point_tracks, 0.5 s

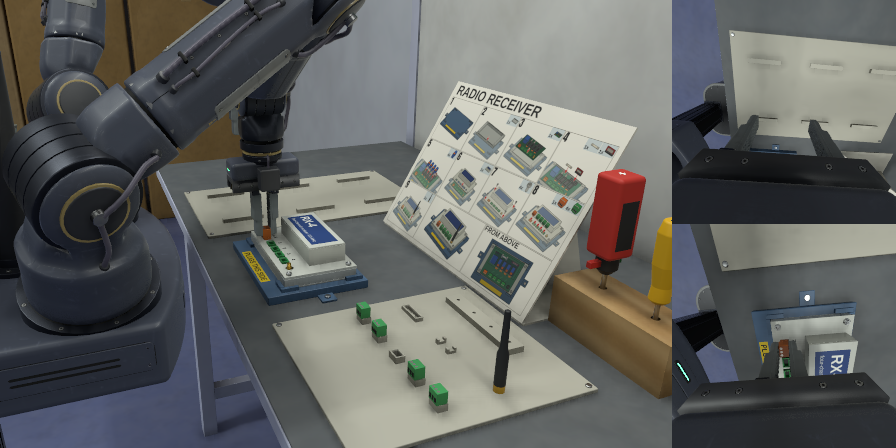R -120 5 1060, 0 93 37, 93 -13 35, 13. L -158 -193 1242, 0 93 37, 93 -14 34, 72. Base. Camera 443, 0 -93 -37
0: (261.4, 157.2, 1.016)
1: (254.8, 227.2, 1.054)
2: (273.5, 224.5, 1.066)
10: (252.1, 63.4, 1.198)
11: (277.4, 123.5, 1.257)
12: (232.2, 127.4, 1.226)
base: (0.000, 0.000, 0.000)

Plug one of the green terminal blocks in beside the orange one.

0: (261.2, 149.8, 1.011)
1: (250.2, 220.9, 1.047)
2: (277.6, 217.2, 1.063)
10: (251.9, 63.3, 1.197)
11: (277.3, 123.4, 1.257)
12: (232.1, 127.2, 1.225)
